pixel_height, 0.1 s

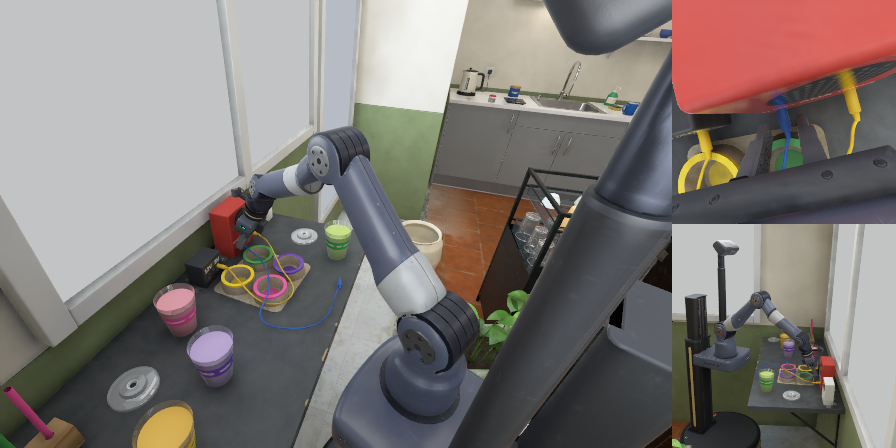R -261 611 818, -38 92 11, 29 1 96, 30. Base. Camera 673, 3 55 84, 100 -5 0

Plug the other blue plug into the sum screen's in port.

R252238084500514500500 B500500500
